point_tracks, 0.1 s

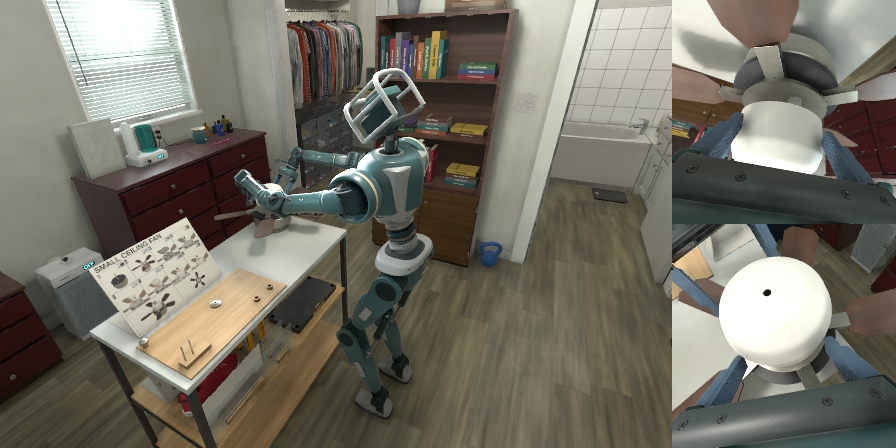R -288 -172 1793, -45 89 5, -64 -36 68, 102. L -355 -122 1710, 23 37 90, -95 -13 29, 103. Base. Camera 906, -4 -87 -49
0: (289.2, 168.3, 1.787)
1: (285.2, 193.0, 1.752)
2: (272.7, 185.9, 1.835)
10: (251.5, 186.8, 1.601)
11: (251.3, 196.7, 1.727)
12: (273.6, 199.5, 1.692)
base: (0.000, 0.000, 0.000)

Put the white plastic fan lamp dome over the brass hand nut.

0: (288.6, 169.9, 1.784)
1: (284.6, 194.4, 1.747)
2: (271.8, 187.6, 1.828)
10: (252.8, 187.4, 1.608)
11: (252.9, 196.9, 1.734)
12: (274.8, 199.7, 1.699)
